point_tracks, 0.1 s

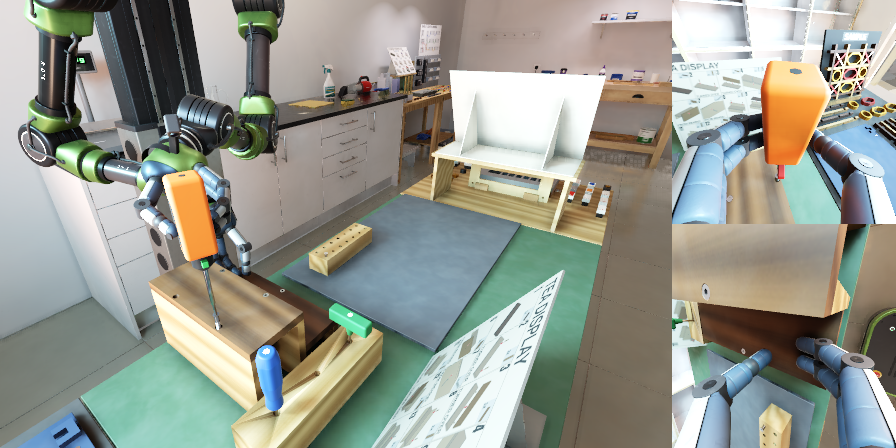R -207 100 752, 39 92 6, -75 28 59, 26, tips 0 -22 145, 12 22 147, -12 21 147. L -184 -1 458, 45 71 -53, -88 24 -42, 35, tips 0 28 145, 12 -24 145, -12 -24 144. Base. Camera 534, -1 -89 -46
0: (214.9, 218.0, 0.745)
1: (244.4, 267.4, 0.738)
2: (231.7, 271.8, 0.765)
3: (0.000, -0.022, 0.145)
4: (0.012, 0.022, 0.147)
5: (-0.012, 0.021, 0.147)
10: (174.1, 164.3, 0.522)
11: (170.8, 227.0, 0.447)
12: (214.7, 216.9, 0.470)
13: (0.000, 0.028, 0.145)
14: (0.012, -0.024, 0.145)
15: (-0.012, -0.024, 0.144)
base: (0.000, 0.000, 0.000)

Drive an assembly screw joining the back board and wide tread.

0: (214.5, 221.4, 0.747)
1: (245.9, 270.4, 0.735)
2: (228.4, 275.9, 0.773)
3: (0.000, -0.022, 0.146)
4: (0.012, 0.021, 0.147)
5: (-0.012, 0.055, 0.149)
10: (176.1, 168.3, 0.525)
11: (178.6, 230.8, 0.454)
12: (210.5, 223.3, 0.470)
13: (0.000, -0.014, 0.123)
14: (0.012, 0.009, 0.130)
15: (-0.012, 0.009, 0.129)
